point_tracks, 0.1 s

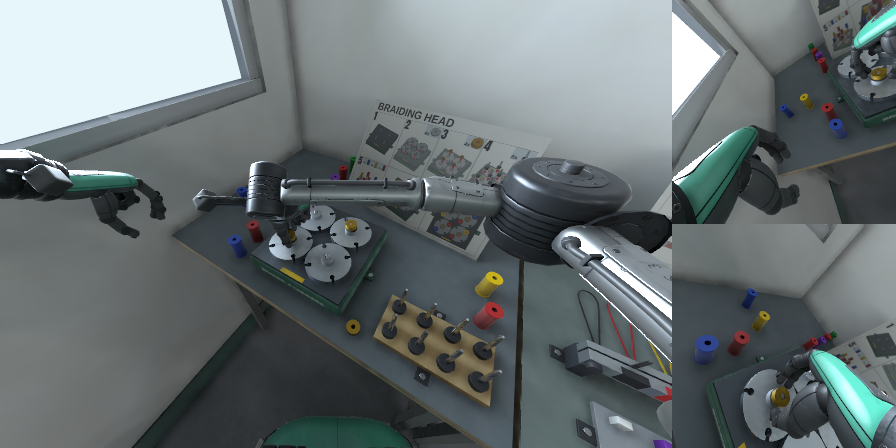R -108 23 512, 1 71 70, -3 -70 71, 34, tips 13 21 124, 23 70 125, 6 71 125, -10 42 59, -21 40 53. L -380 -4 446, 0 71 70, -27 68 -68, 38, tips 15 -20 124, 24 -73 125, 6 -73 126, -10 -40 66, -21 -39 60. Base. Head 1 36. Camera 468, 0 -71 -71
0: (277.8, 190.4, 0.428)
1: (286.4, 242.1, 0.493)
2: (289.3, 224.7, 0.531)
3: (0.013, 0.021, 0.124)
4: (0.023, 0.070, 0.125)
5: (0.006, 0.071, 0.125)
6: (-0.010, 0.042, 0.059)
7: (-0.021, 0.040, 0.053)
10: (98.8, 167.9, 0.361)
11: (130.8, 231.4, 0.426)
12: (155.8, 211.7, 0.466)
13: (0.015, -0.020, 0.124)
14: (0.024, -0.073, 0.125)
15: (0.006, -0.073, 0.126)
16: (-0.010, -0.040, 0.066)
17: (-0.021, -0.039, 0.060)
base: (0.000, 0.000, 0.000)
head: (0.017, 0.628)

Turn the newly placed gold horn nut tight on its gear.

0: (277.8, 190.9, 0.427)
1: (291.5, 241.6, 0.494)
2: (283.9, 226.1, 0.528)
3: (0.014, 0.022, 0.124)
5: (0.006, 0.072, 0.125)
6: (-0.010, 0.041, 0.063)
7: (-0.021, 0.039, 0.057)
10: (98.6, 167.8, 0.361)
11: (130.6, 231.3, 0.426)
12: (155.6, 211.6, 0.466)
head: (0.020, 0.629)
